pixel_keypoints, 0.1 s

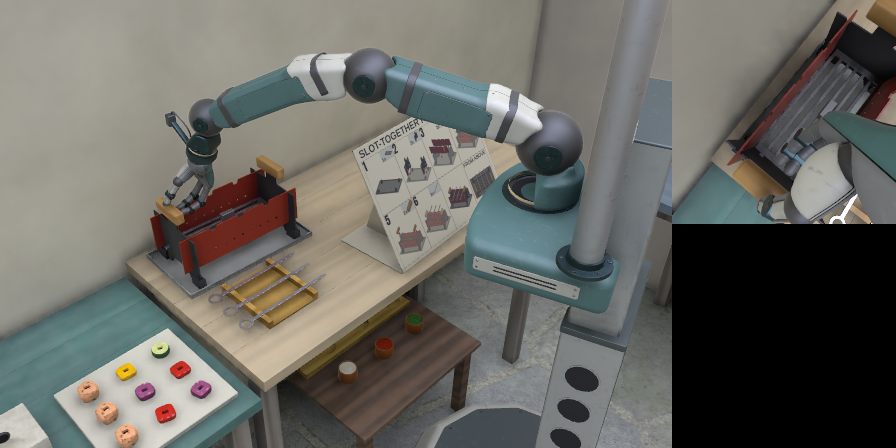R -354 -45 1542, -66 74 14, 45 24 86, 35, tips 15 22 125, 21 72 125, 4 72 125. Base. Camera 1042, -2 -81 -59

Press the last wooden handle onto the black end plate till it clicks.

R376409504333463502351474505t500500500i500500500m500500500 B500500500
